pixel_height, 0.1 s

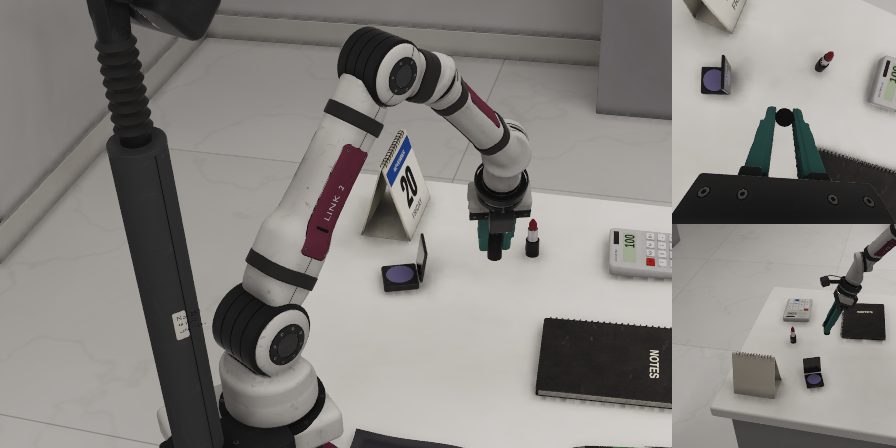R 153 946 1292, 0 90 44, 100 0 -1, 20. Camera 1053, -4 57 82, 100 8 0

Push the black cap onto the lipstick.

R511222111501514500480
